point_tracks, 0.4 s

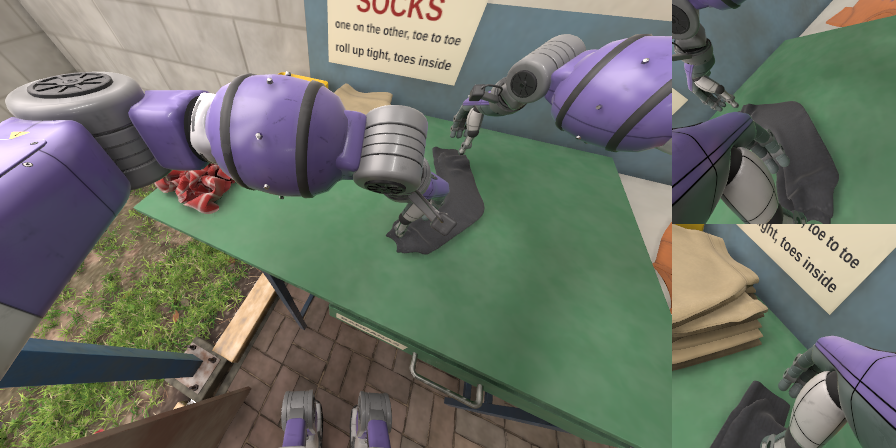R 311 -210 565, 0 57 82, 7 -82 57, 52, tips 15 13 125, 21 80 126, 4 80 126, -12 81 122. L 145 -4 419, 0 57 82, -78 51 -36, 51, tips 14 -14 124, 21 -80 125, 4 -80 125, -13 -81 121. Base. Head 0 55. Camera 1235, 0 -57 -82
0: (484.4, 88.9, 0.466)
1: (461.9, 148.5, 0.544)
2: (455.0, 131.3, 0.585)
3: (0.015, 0.013, 0.125)
4: (0.021, 0.080, 0.126)
5: (0.004, 0.080, 0.126)
6: (-0.012, 0.081, 0.122)
10: (436.4, 172.4, 0.321)
11: (399.6, 231.1, 0.406)
12: (424.5, 211.6, 0.432)
13: (0.014, -0.014, 0.124)
14: (0.021, -0.080, 0.125)
15: (0.004, -0.080, 0.125)
16: (-0.013, -0.081, 0.121)
base: (0.000, 0.000, 0.000)
head: (-0.001, 0.961)

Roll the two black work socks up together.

0: (484.4, 89.0, 0.466)
1: (461.8, 148.5, 0.544)
2: (454.9, 131.3, 0.585)
3: (0.015, 0.013, 0.124)
10: (430.9, 172.0, 0.321)
11: (395.4, 230.8, 0.407)
12: (420.3, 211.2, 0.433)
13: (0.015, -0.013, 0.124)
14: (0.021, -0.079, 0.125)
16: (-0.012, -0.081, 0.121)
base: (0.000, -0.002, -0.009)
